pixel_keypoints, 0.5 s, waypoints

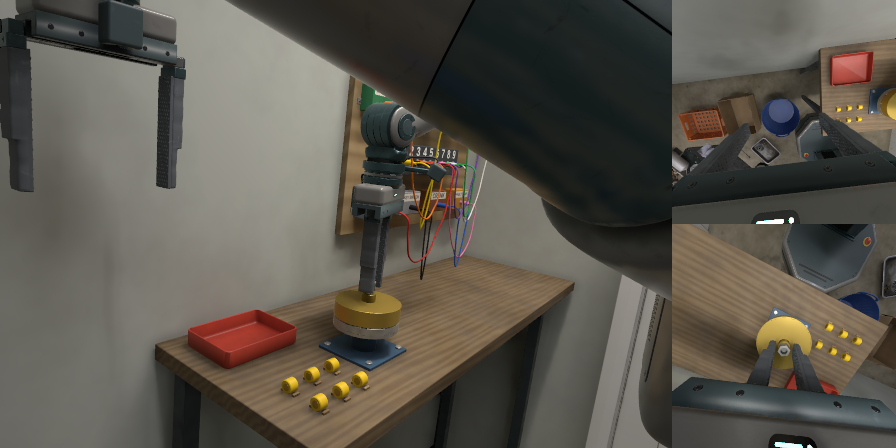R 59 98 770, -10 98 18, -40 12 -91, 31. L -233 -47 456, -9 98 18, 62 -8 78, 128. Base. Camera 349, 9 -98 -18

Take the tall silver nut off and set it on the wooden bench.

R542480500548588466518581535 L269241500 B500500500
